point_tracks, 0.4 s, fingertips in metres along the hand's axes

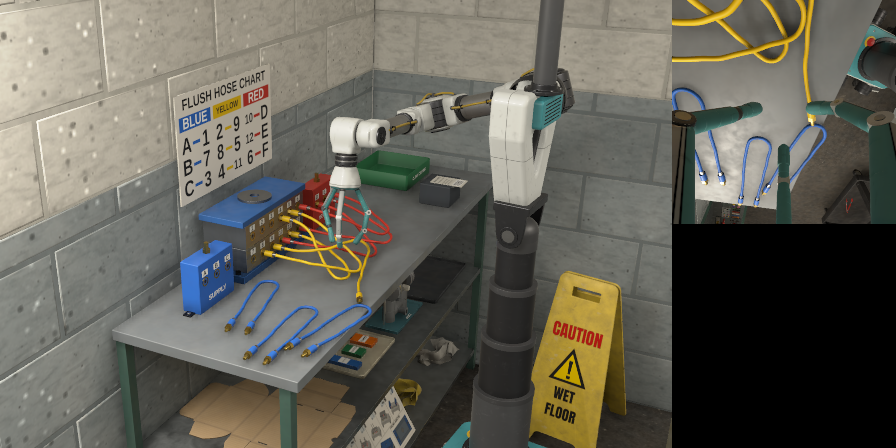R 18 45 2224, -4 98 21, 75 17 -64, 59, tips 0 -35 199, 31 18 199, -31 18 200. Base. Camera 1027, 1 -93 -38
0: (343.7, 195.8, 2.199)
1: (330.9, 237.2, 2.249)
2: (353.1, 242.5, 2.199)
3 thumb: (0.000, -0.035, 0.199)
4 index: (0.031, 0.018, 0.199)
5 middle: (-0.031, 0.018, 0.200)
base: (0.000, 0.000, 0.000)

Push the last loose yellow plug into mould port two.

0: (357.1, 207.0, 2.185)
1: (343.3, 252.4, 2.201)
2: (372.9, 252.3, 2.189)
